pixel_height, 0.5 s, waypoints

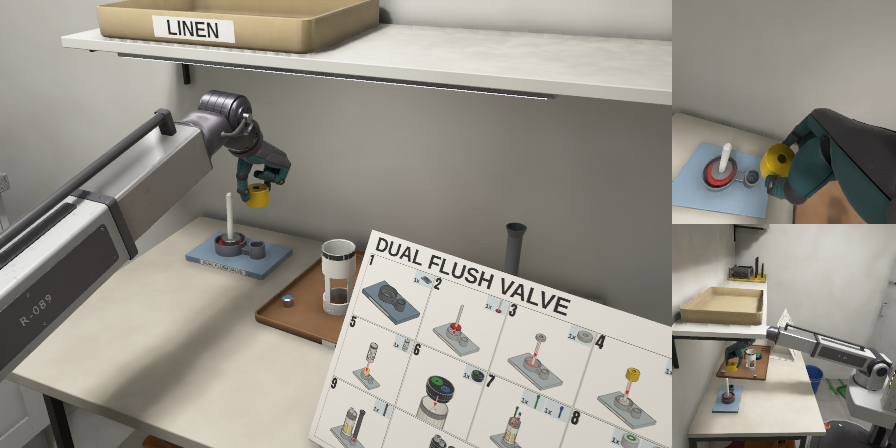R -157 491 1143, -17 97 16, 66 -1 75, 20, tips 15 17 122, 15 72 123, 7 33 70, -8 29 65, -17 31 57. Base. Camera 661, -1 44 90, 100 1 0

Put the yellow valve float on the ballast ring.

R239180184501498501484t501514498i502487498m500500500r500500499l501500501 B500500500
